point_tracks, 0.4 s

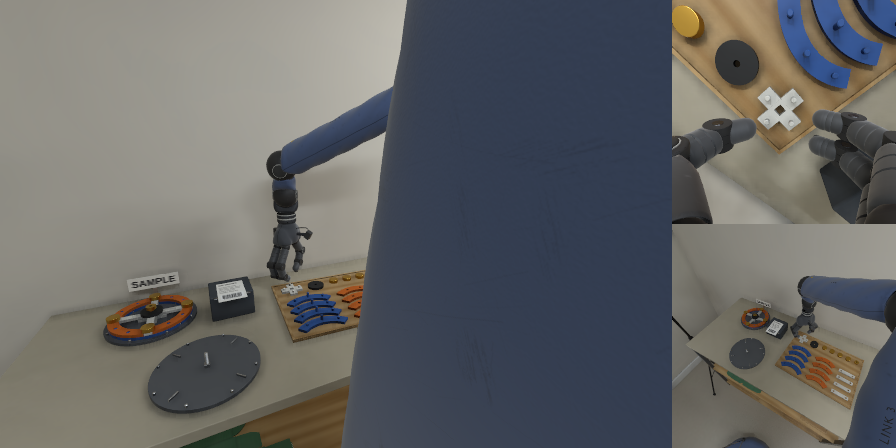R -154 164 999, 1 97 26, -39 24 -89, 56, tips 0 -40 165, 15 38 166, -15 38 166. Base. Camera 491, -1 -97 -26
0: (286.8, 238.0, 0.967)
1: (294.5, 268.2, 1.032)
2: (282.4, 277.1, 0.965)
3: (0.000, -0.040, 0.165)
4: (0.015, 0.038, 0.166)
5: (-0.015, 0.038, 0.166)
base: (0.000, 0.000, 0.000)

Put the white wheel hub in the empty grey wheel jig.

0: (287.3, 241.9, 0.972)
1: (295.0, 271.7, 1.037)
2: (282.9, 280.8, 0.969)
3: (0.000, -0.040, 0.164)
